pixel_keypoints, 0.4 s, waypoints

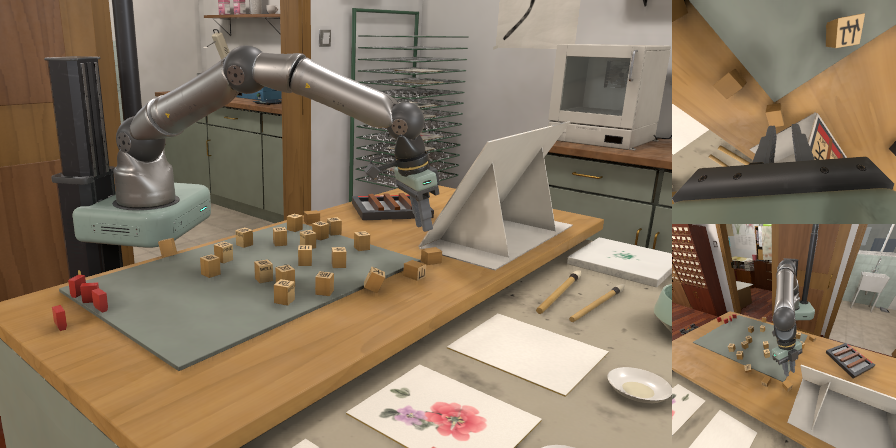R 187 -2 1273, 22 90 37, -30 -30 91, 22. Base. Camera 468, 1 -95 -30

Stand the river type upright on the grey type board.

R580431489595514492585506491 B500500500
